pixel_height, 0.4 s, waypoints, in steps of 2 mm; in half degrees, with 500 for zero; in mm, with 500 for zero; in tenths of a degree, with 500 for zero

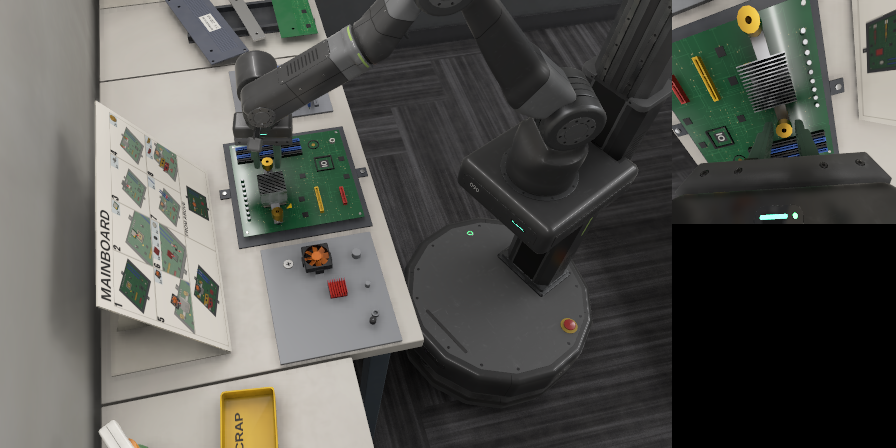R -129 988 853, 0 100 0, -100 0 -2, 30. Base. Camera 1882, 1 82 58, 100 -1 0

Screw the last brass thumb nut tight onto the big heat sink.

R266161447500404500500 B500500500
